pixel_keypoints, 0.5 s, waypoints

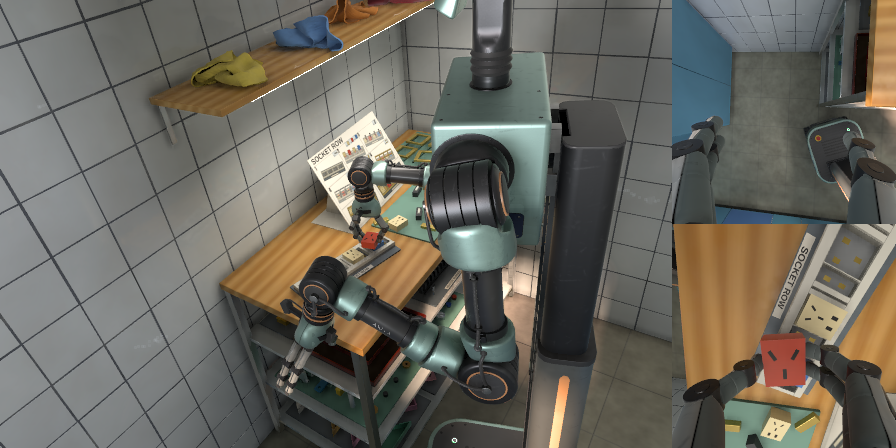R 107 42 1562, 15 82 56, -91 -11 41, 38, tips 0 -28 145, 12 27 147, -12 28 146. L -54 281 1026, -14 77 63, 61 -43 66, 126, tips 0 75 145, 12 -74 147, -12 -74 147. Base. Camera 1011, -15 -82 -56

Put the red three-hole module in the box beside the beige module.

R505486483517532493504537474t500519494i500484496m500485496 L479647500 B500500500
